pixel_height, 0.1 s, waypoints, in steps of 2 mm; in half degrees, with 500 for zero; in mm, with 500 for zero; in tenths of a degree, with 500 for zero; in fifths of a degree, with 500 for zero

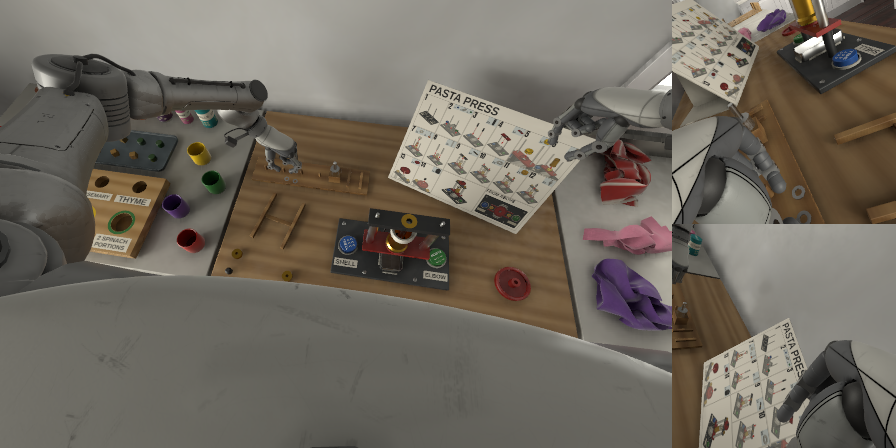R 434 428 352, 0 100 1, -45 -1 89, 14, tips 15 30 134, 17 72 136, 7 47 80, -11 44 72. L -161 736 509, -2 99 -15, -99 0 15, 13, tips 16 -30 122, 18 -72 123, 7 -47 80, -11 -44 71. Base. Head 9 66. Camera 1583, 0 91 41, 100 0 0

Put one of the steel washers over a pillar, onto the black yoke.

R563145577500499500501t500500500i500500500m500500500r500500500 L285174416500501500501t500501500i500500500m500500500r500500500 B500500500
